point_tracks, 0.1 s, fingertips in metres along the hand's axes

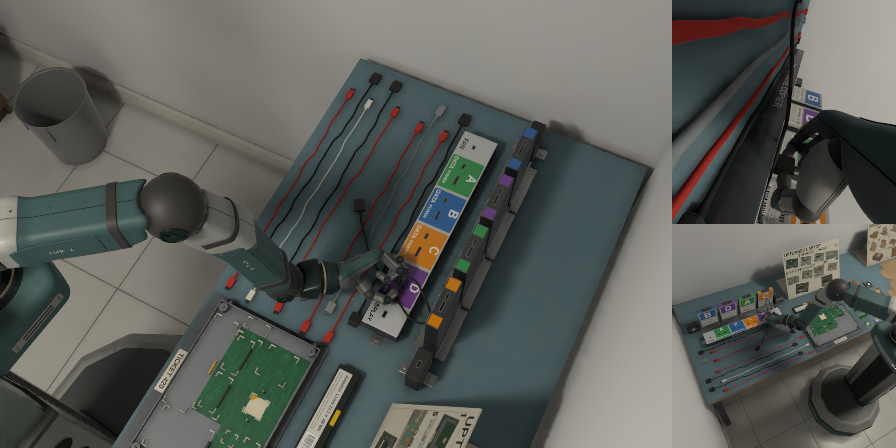R 129 125 1478, 83 55 12, 52 -83 19, 7, tips 11 31 106, 18 62 108, 7 45 62. Base. Camera 1431, -7 -44 -89
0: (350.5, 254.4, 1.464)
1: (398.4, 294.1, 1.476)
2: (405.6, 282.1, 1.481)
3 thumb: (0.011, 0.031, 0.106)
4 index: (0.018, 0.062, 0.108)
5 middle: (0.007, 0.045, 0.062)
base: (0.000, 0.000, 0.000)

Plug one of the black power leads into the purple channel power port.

0: (350.6, 256.0, 1.467)
1: (399.4, 294.0, 1.480)
2: (404.6, 285.2, 1.484)
3 thumb: (0.016, 0.040, 0.102)
4 index: (0.020, 0.049, 0.101)
